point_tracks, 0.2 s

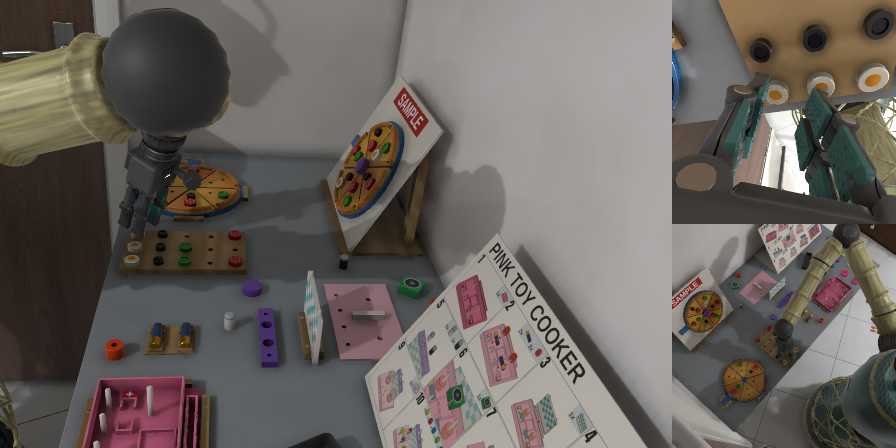R -365 -13 1182, -38 73 56, -37 44 -82, 35. Camera 683, 11 -86 -50
0: (153.5, 165.7, 1.114)
1: (148.4, 210.0, 1.204)
2: (130.1, 222.5, 1.159)

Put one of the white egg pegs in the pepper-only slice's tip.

0: (142.4, 174.6, 1.096)
1: (137.7, 219.2, 1.185)
2: (118.6, 232.1, 1.140)
